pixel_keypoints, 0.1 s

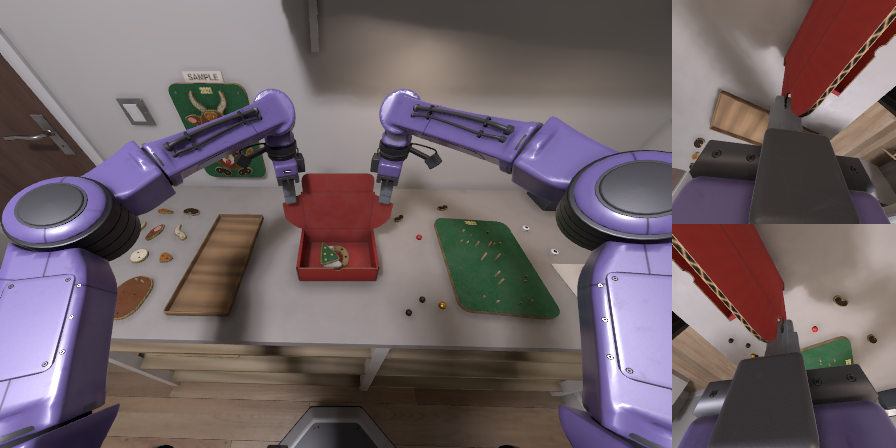R 130 -70 593, 0 71 71, 32 -67 67, 2. L -121 -70 593, 0 71 70, 31 67 -67, 2. Base. Head 0 45. Camera 563, 0 -71 -71

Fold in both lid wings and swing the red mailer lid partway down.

R553401486544466495546462482 L448401485457465493454462480
